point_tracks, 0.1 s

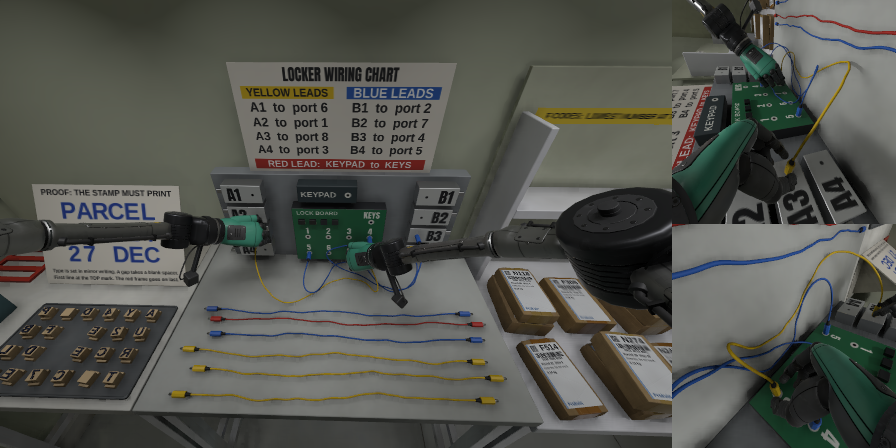R 89 96 764, 29 -6 95, -92 24 30, 11, tips 15 28 124, 15 65 125, 7 44 72, -10 40 69, -21 40 59. L -210 39 719, 3 4 100, -100 -3 3, 12, tips 14 -28 124, 15 -65 125, 7 -43 69, -10 -41 61, -22 -40 55. Base. Head 0 36. Camera 609, 0 -78 -63
0: (356.9, 264.5, 0.649)
1: (371.0, 254.9, 0.759)
2: (360.6, 257.0, 0.768)
3: (0.015, 0.028, 0.124)
4: (0.015, 0.065, 0.125)
5: (0.007, 0.044, 0.072)
6: (-0.010, 0.040, 0.069)
7: (-0.021, 0.040, 0.059)
10: (241.1, 237.6, 0.599)
11: (252.5, 237.0, 0.720)
12: (263.9, 237.3, 0.719)
13: (0.014, -0.028, 0.124)
14: (0.015, -0.065, 0.125)
15: (0.007, -0.043, 0.069)
16: (-0.010, -0.041, 0.061)
17: (-0.022, -0.040, 0.055)
base: (0.000, 0.000, 0.000)
head: (0.000, 0.627)

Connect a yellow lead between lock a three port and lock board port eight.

0: (357.6, 266.1, 0.648)
1: (371.2, 256.1, 0.758)
2: (360.9, 258.3, 0.767)
3: (0.015, 0.029, 0.124)
4: (0.015, 0.064, 0.125)
5: (0.007, 0.044, 0.074)
6: (-0.010, 0.040, 0.068)
7: (-0.021, 0.039, 0.060)
10: (241.2, 237.5, 0.599)
11: (252.6, 236.9, 0.720)
12: (263.9, 237.2, 0.719)
15: (0.006, -0.043, 0.074)
16: (-0.010, -0.040, 0.066)
17: (-0.021, -0.038, 0.057)
head: (0.002, 0.627)
